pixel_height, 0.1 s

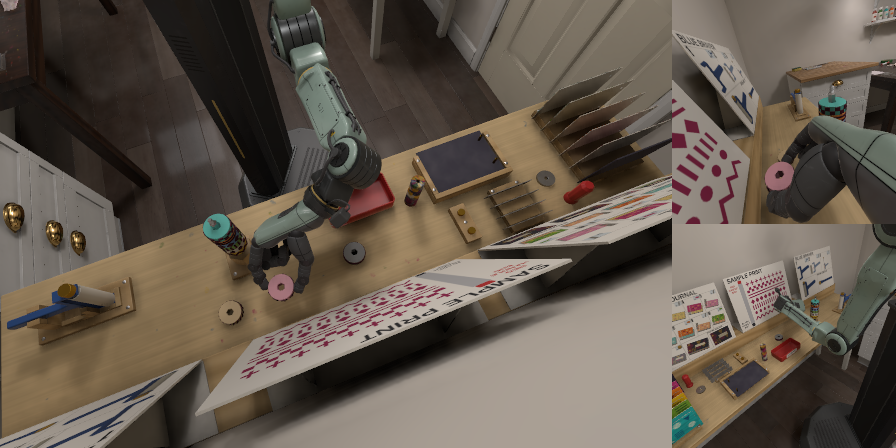R -129 617 121, -7 70 -71, -100 1 10, 28, tips 19 23 148, 19 87 150, 8 53 77, -14 51 68. Base. Camera 740, -4 93 36, 100 4 0

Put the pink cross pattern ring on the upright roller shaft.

R270274173499492501485t501517497i502483497m500500500r500500499
